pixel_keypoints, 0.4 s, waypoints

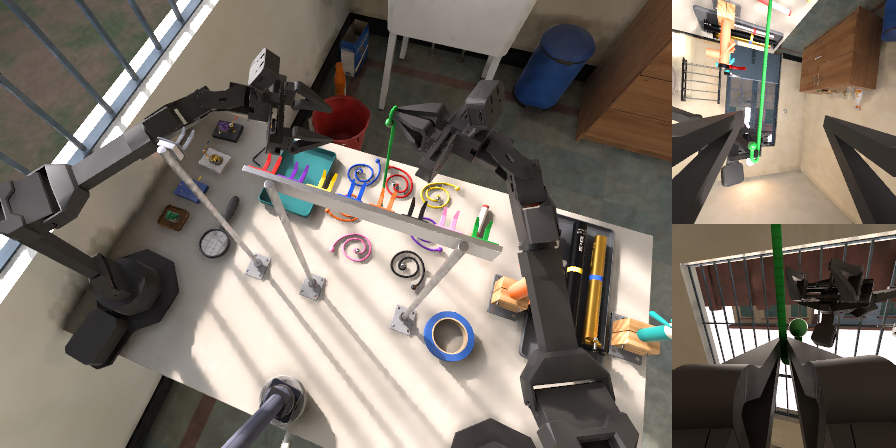R 98 -174 565, -80 -52 31, -59 75 -28, 4. L -18 -181 647, 96 11 26, -1 -91 41, 66. Camera 910, -5 -39 -92

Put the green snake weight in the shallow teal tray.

R608385523548325524541336527 L441337495511324464507387472
